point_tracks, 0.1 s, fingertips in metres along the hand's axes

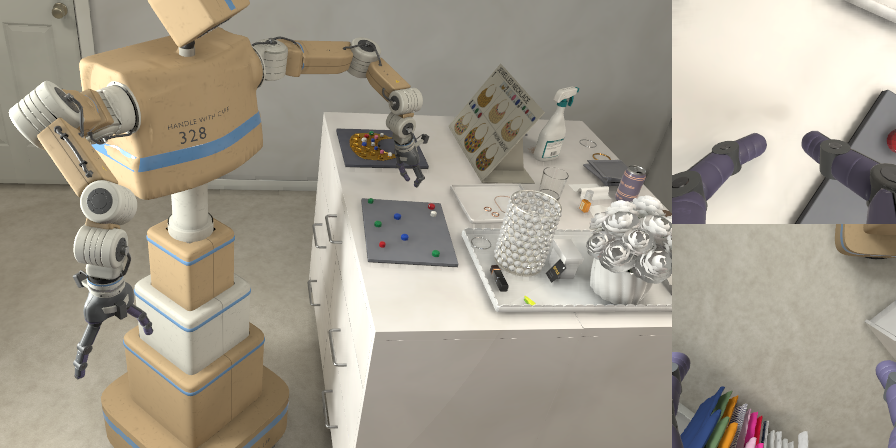R -404 229 1190, -9 82 56, 62 -40 68, 126, tips 0 -74 146, 0 74 147. L 238 -138 2043, 22 64 73, 61 50 -62, 24, tips 0 21 146, 0 -20 147. Base. Camera 1071, 9 -82 -56
0: (107.8, 298.5, 1.122)
1: (79.4, 369.8, 1.140)
2: (147.0, 327.8, 1.240)
3 thumb: (0.000, -0.074, 0.146)
4 index: (0.000, 0.074, 0.147)
10: (405.4, 151.7, 1.955)
11: (415.5, 182.5, 2.030)
12: (406.0, 176.2, 2.057)
13 thumb: (0.000, 0.021, 0.146)
14 index: (0.000, -0.020, 0.147)
base: (0.000, 0.000, 0.000)

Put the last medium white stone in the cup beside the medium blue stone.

0: (107.8, 298.7, 1.123)
1: (79.5, 370.0, 1.141)
2: (147.0, 327.8, 1.240)
10: (411.6, 161.6, 1.917)
11: (423.9, 191.5, 1.991)
12: (414.5, 184.7, 2.019)
13 thumb: (0.000, 0.020, 0.146)
14 index: (0.000, -0.021, 0.147)
